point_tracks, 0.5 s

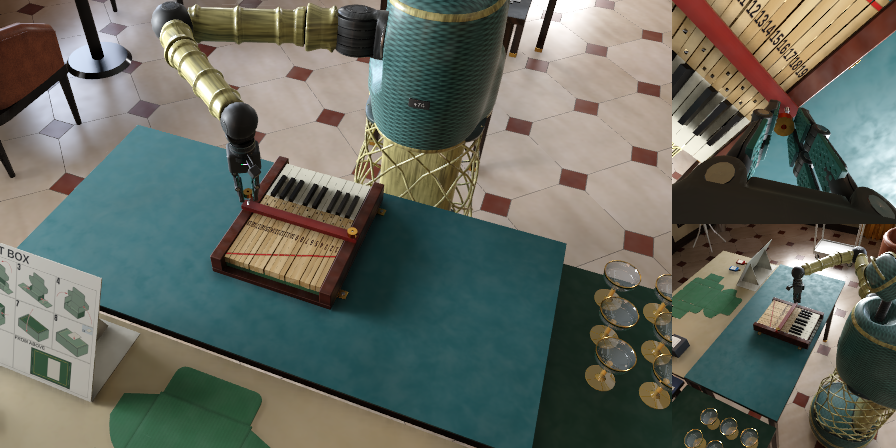R -233 -89 1628, -2 67 74, -98 13 -14, 22. Base. Camera 2050, 2 -68 -73
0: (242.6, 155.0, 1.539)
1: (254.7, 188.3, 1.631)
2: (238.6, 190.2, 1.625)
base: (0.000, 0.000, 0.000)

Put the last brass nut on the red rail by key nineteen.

0: (243.0, 160.5, 1.539)
1: (253.3, 193.9, 1.630)
2: (240.1, 195.5, 1.625)
